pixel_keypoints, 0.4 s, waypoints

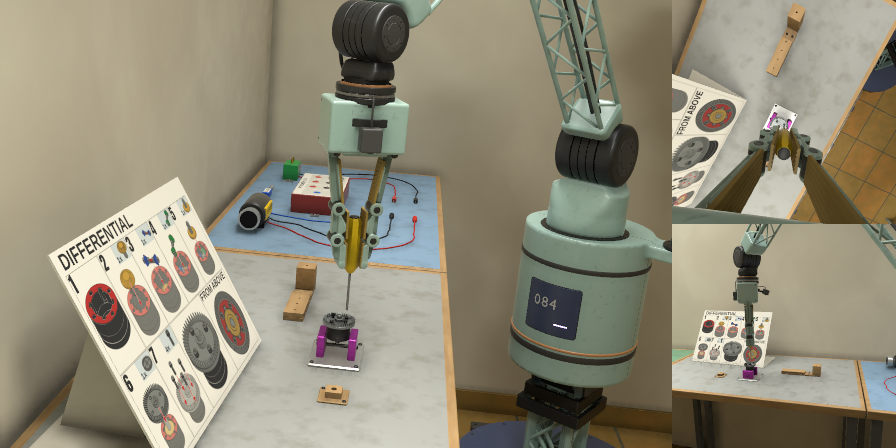R 25 43 1334, -8 96 28, 97 1 23, 21. Base. Camera 584, 7 -96 -28

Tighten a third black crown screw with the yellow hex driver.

R521430493511544491519540495 B500500500
